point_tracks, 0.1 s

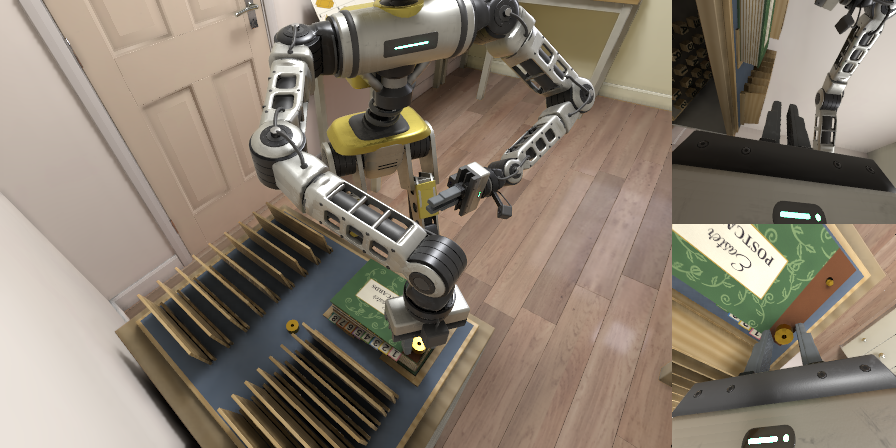R 139 198 583, 8 70 71, 98 -20 9, 33. L 210 -40 748, -87 38 -31, -2 -67 -75, 10. Base. Camera 642, -7 -70 -71
0: (426.1, 303.1, 0.498)
1: (403.0, 345.5, 0.581)
2: (433.3, 338.2, 0.586)
10: (474.8, 184.9, 0.785)
11: (434.1, 199.1, 0.737)
12: (431.5, 209.0, 0.760)
base: (0.000, 0.000, 0.000)

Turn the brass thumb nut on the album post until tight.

0: (426.8, 303.2, 0.498)
1: (405.9, 350.4, 0.574)
2: (430.2, 333.5, 0.592)
10: (474.8, 184.8, 0.786)
11: (434.1, 199.0, 0.737)
12: (431.5, 208.9, 0.760)
